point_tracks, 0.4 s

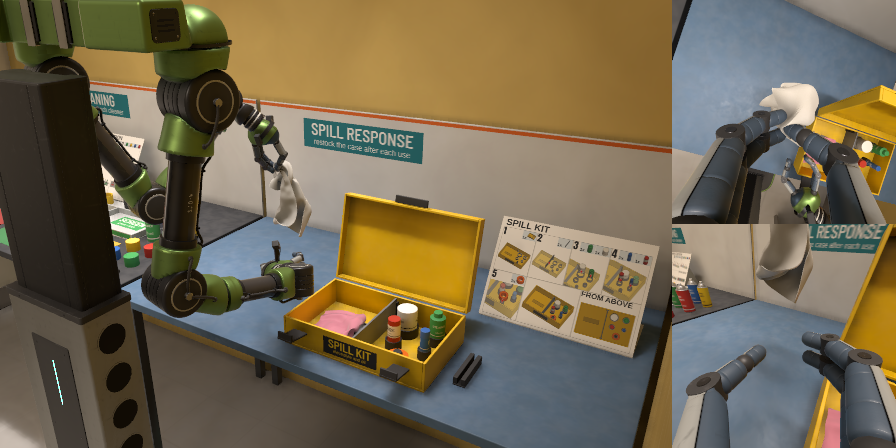R -142 103 1670, 8 -20 98, 98 -15 -11, 39, tips 0 -29 145, 12 28 146, -12 28 147. L -181 -169 1738, 21 74 64, 94 2 -34, 0, tips 0 8 144, 12 -6 147, -12 -4 146. Base. Camera 1736, -1 -93 -38
0: (277.2, 271.5, 1.553)
1: (274.4, 261.1, 1.674)
2: (294.8, 258.1, 1.667)
3: (0.000, -0.029, 0.145)
4: (0.012, 0.028, 0.146)
5: (-0.012, 0.028, 0.147)
10: (261.5, 130.8, 1.661)
11: (276.5, 165.2, 1.734)
12: (270.3, 165.3, 1.741)
13: (0.000, 0.008, 0.144)
14: (0.012, -0.006, 0.147)
15: (-0.012, -0.004, 0.146)
base: (0.000, 0.000, 0.000)

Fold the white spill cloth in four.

0: (278.6, 265.0, 1.555)
1: (276.0, 256.8, 1.676)
2: (294.0, 247.0, 1.666)
5: (-0.012, 0.028, 0.146)
10: (261.5, 130.8, 1.661)
11: (276.5, 165.2, 1.734)
12: (270.3, 165.2, 1.741)
13: (0.000, -0.012, 0.134)
14: (0.012, 0.011, 0.139)
15: (-0.012, 0.010, 0.138)
